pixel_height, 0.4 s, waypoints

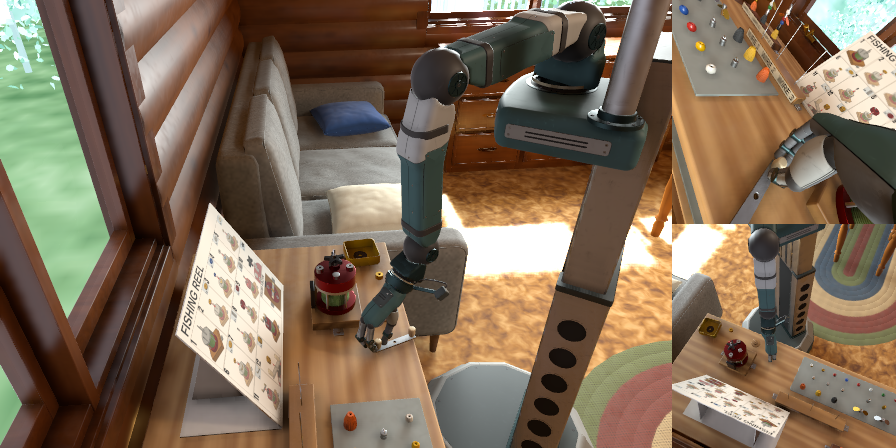R 82 818 785, 0 100 0, -86 0 -51, 14, tips 15 32 125, 21 62 125, 4 61 126. Base. Camera 839, -1 54 84, 100 1 0

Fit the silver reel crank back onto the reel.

R377342022500500500486t501511497i500494498m500497499 B500500500
